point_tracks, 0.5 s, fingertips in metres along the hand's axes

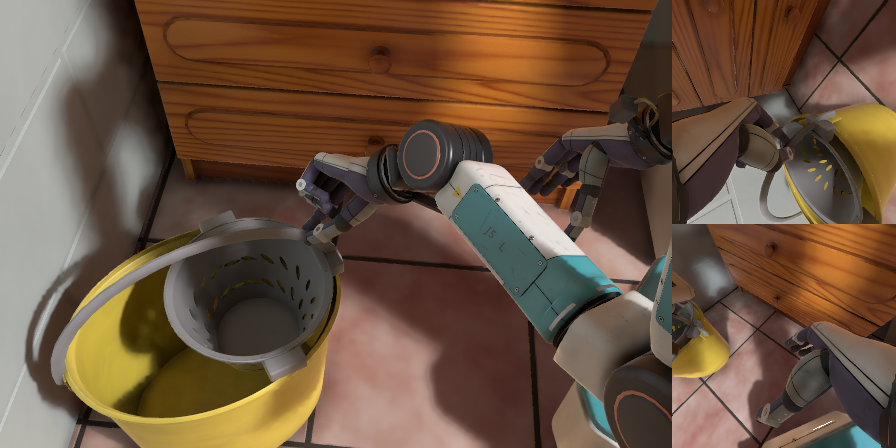R 256 -22 857, -44 81 40, -20 -52 83, 93, tips 15 -10 122, 21 103 119, 4 105 123, -13 105 119, -28 101 98. L -28 9 866, -64 69 35, 24 61 -76, 0, tips 15 -42 122, 16 -60 122, 7 -33 75, -8 -29 69, -17 -31 62. Camera 1017, -1 -60 -80
0: (607.7, 118.1, 0.809)
1: (571.0, 229.7, 0.810)
2: (528.7, 182.3, 0.904)
3 thumb: (0.015, -0.010, 0.122)
4 index: (0.021, 0.103, 0.119)
5 middle: (0.004, 0.105, 0.123)
6 ring: (-0.013, 0.105, 0.119)
7 little: (-0.028, 0.101, 0.098)
10: (376.7, 159.3, 0.824)
11: (313.4, 235.9, 0.858)
12: (309.7, 225.8, 0.873)
13 thumb: (0.015, -0.042, 0.122)
14 index: (0.016, -0.060, 0.122)
15 middle: (0.007, -0.033, 0.075)
16 ring: (-0.008, -0.029, 0.069)
17 little: (-0.017, -0.031, 0.062)

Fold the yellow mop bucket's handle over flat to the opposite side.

0: (608.7, 118.8, 0.808)
1: (571.9, 230.6, 0.810)
2: (529.5, 183.0, 0.903)
10: (370.4, 150.8, 0.872)
11: (304.7, 224.1, 0.880)
12: (303.0, 218.9, 0.899)
13 thumb: (0.018, -0.049, 0.120)
14 index: (0.017, -0.055, 0.121)
15 middle: (0.007, -0.033, 0.078)
16 ring: (-0.008, -0.029, 0.068)
17 little: (-0.016, -0.031, 0.063)
